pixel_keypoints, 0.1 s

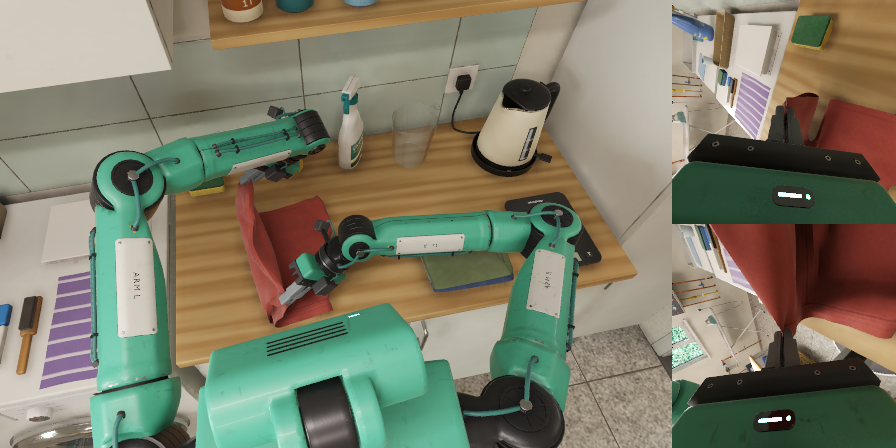R -102 157 963, -69 62 37, 60 21 77, 3. L -204 -101 1051, -71 41 57, 67 16 72, 3. Base. Camera 1871, -2 -56 -83

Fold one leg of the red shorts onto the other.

R495560510454608512459609507 L454395512424434510418431515 B500500500
